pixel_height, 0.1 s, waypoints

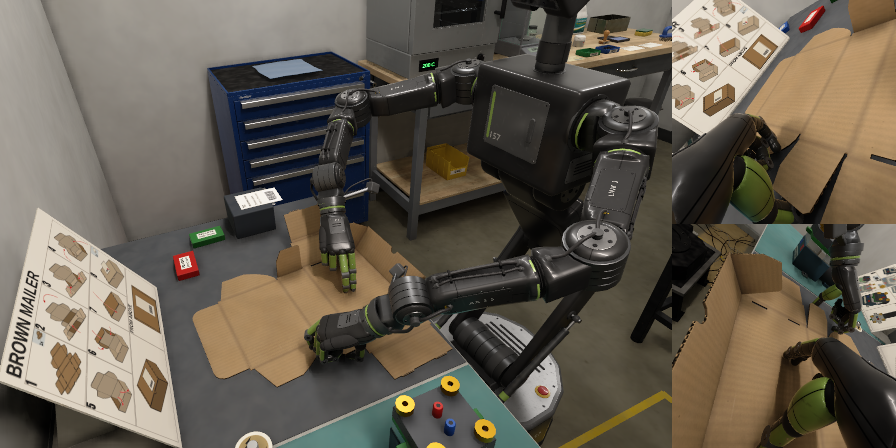R 1 673 798, 0 100 -5, 16 -5 -99, 96, tips 15 -16 120, 24 106 124, 7 106 125, -10 40 66, -21 39 59. L -25 684 562, -17 99 2, 97 17 -16, 24, tips 16 -20 106, 16 -74 108, 6 -43 74, -10 -40 66, -21 -39 60. Base. Camera 687, -2 56 83, 100 3 0

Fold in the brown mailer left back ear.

R344272004505500500500t500501500i500499500m499494502r500501500l501500500 L331351012502504515501i500500500m500500500r500500500l500500500 B500500500
